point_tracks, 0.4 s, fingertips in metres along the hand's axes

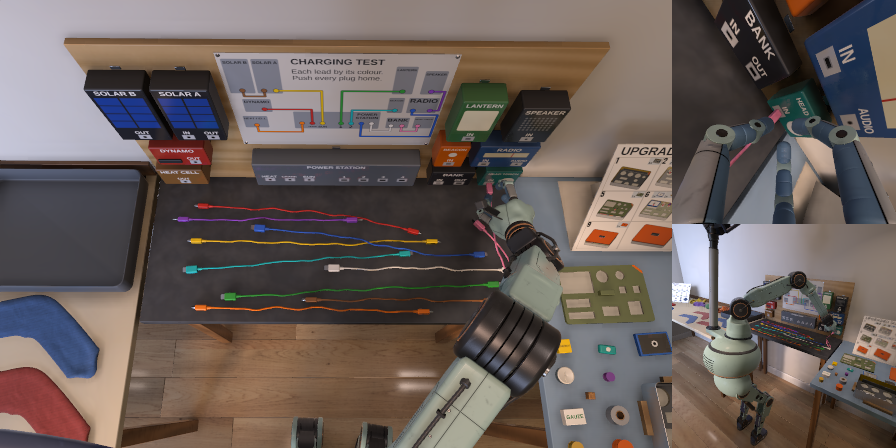R 380 -68 1102, 0 -56 83, 87 -41 -28, 26, tips 0 -22 147, 17 9 145, -19 11 147. Base. Camera 1877, 1 -35 -94
0: (513.4, 222.6, 1.003)
1: (488.2, 198.0, 1.109)
2: (506.9, 189.6, 1.096)
3 thumb: (0.000, -0.022, 0.147)
4 index: (0.017, 0.009, 0.145)
5 middle: (-0.019, 0.011, 0.147)
base: (0.000, 0.000, 0.000)

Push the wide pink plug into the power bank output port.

0: (537.5, 254.5, 0.978)
1: (497.5, 231.4, 1.081)
2: (516.2, 217.1, 1.071)
3 thumb: (0.000, -0.025, 0.146)
4 index: (0.021, 0.012, 0.146)
5 middle: (-0.021, 0.012, 0.146)
